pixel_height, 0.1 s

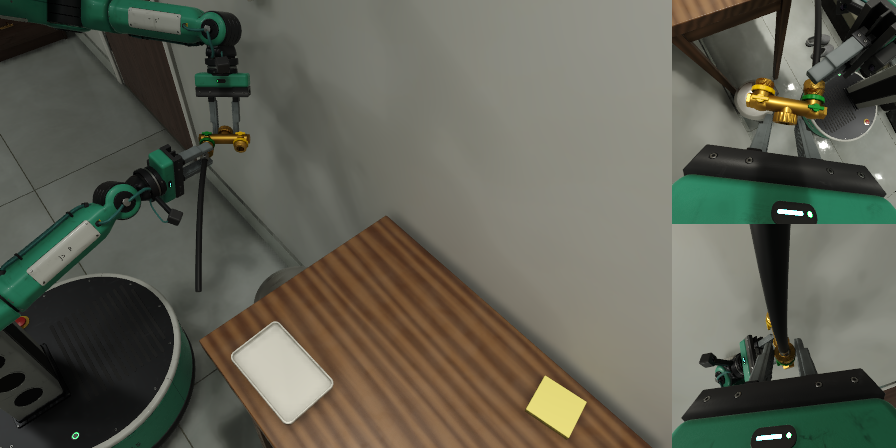R -281 767 800, 67 13 73, -19 98 1, 30. L -247 765 878, -1 85 -52, -100 -3 -3, 33. Camera 891, 0 78 62, 100 0 0

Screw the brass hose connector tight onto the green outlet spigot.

R206154122500499549486 L225129124501500499485
